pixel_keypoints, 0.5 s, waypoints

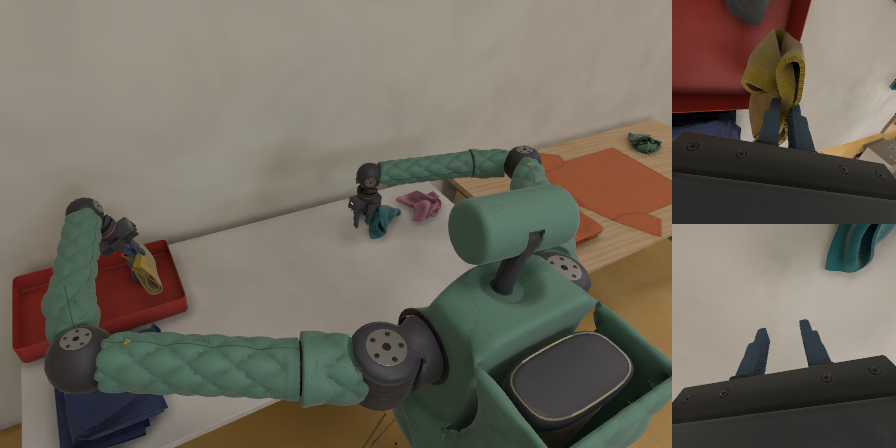R 95 -6 1631, -9 76 65, 87 -26 42, 39. L -591 89 1322, 33 55 77, 81 -58 7, 11. Base. Camera 1990, 9 -76 -65

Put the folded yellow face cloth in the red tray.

L286538545318561541313568542 B500500500
